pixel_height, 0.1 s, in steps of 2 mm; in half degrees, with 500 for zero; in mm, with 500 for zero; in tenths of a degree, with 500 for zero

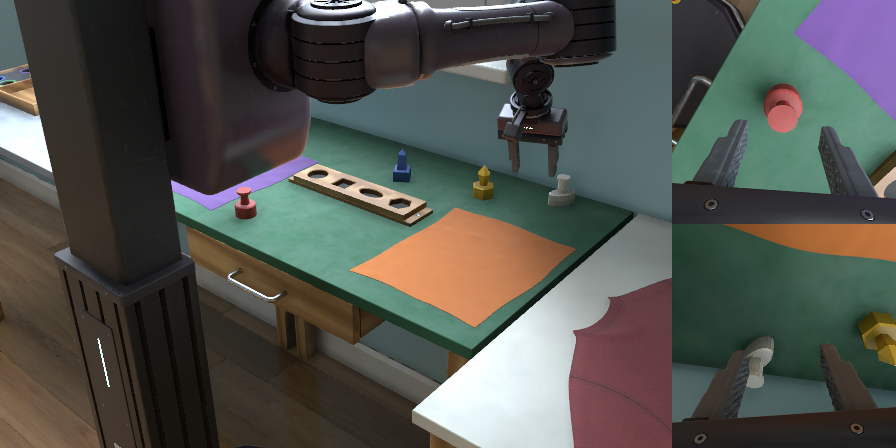R 339 589 1289, 17 95 25, -89 4 45, 55. L -198 595 1329, 0 100 0, 22 0 98, 55. Base. Camera 1430, -2 47 88, 100 4 0

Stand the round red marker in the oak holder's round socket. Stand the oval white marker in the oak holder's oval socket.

R546163419507516498500 L241169418500500500500 B500500500
